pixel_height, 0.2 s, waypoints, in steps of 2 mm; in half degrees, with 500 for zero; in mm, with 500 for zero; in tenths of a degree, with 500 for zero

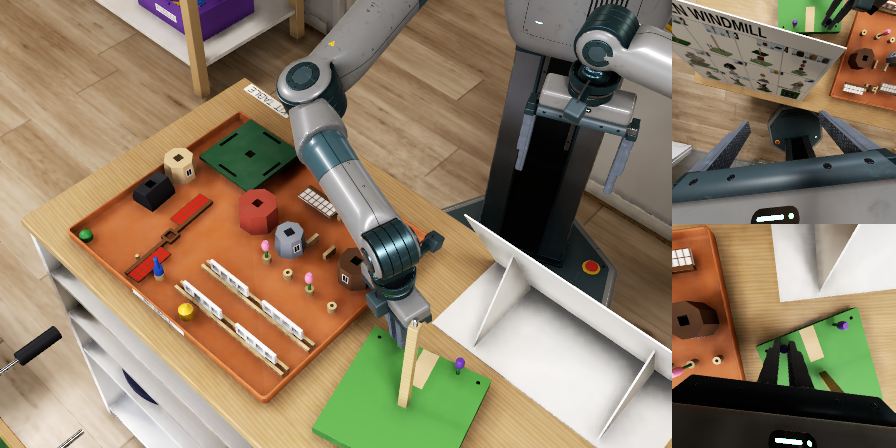R 117 1186 752, 13 99 7, 52 -1 -85, 15. L 367 938 899, 0 100 0, -93 0 36, 128. Base. Camera 2042, 0 77 64, 100 -1 0

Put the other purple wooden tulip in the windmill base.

R400334428500500499509 L564171552 B500500500
